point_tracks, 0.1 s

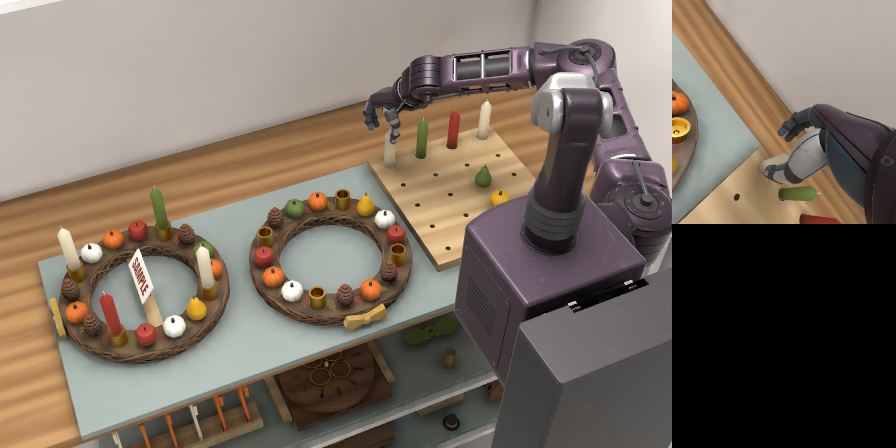R 90 -177 1645, 1 68 73, -62 -56 54, 42, tips 12 12 105, 20 67 105, 5 67 105, -8 34 55, -18 33 50. Base. Camera 2074, -1 -69 -72
0: (383.9, 79.5, 1.557)
1: (393.0, 138.5, 1.628)
2: (371.7, 121.9, 1.662)
3: (0.012, 0.012, 0.105)
4: (0.020, 0.067, 0.105)
5: (0.005, 0.067, 0.105)
6: (-0.008, 0.034, 0.055)
7: (-0.018, 0.033, 0.050)
base: (0.000, 0.000, 0.000)

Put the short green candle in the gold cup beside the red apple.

0: (407.3, 68.6, 1.581)
1: (415.3, 127.5, 1.651)
2: (393.9, 111.6, 1.685)
5: (0.005, 0.068, 0.106)
6: (-0.008, 0.034, 0.056)
